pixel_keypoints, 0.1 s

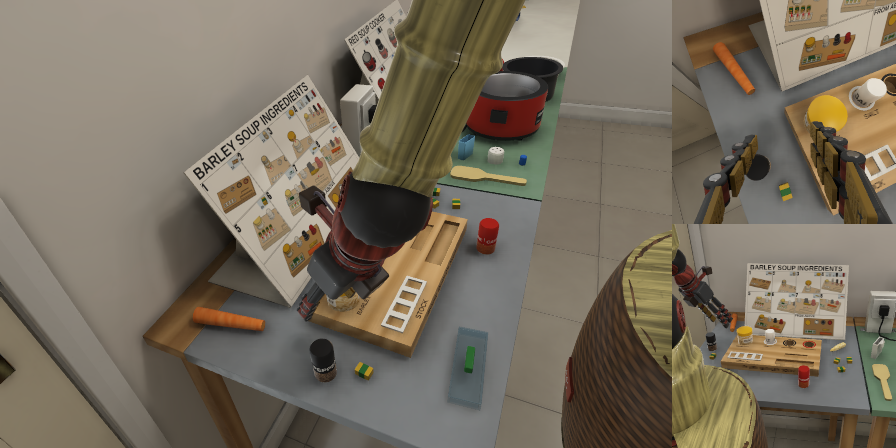R -14 105 650, -21 45 87, 74 -51 44, 62. Camera 618, -9 -78 -62

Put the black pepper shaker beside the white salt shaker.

R505604472461674468503622476
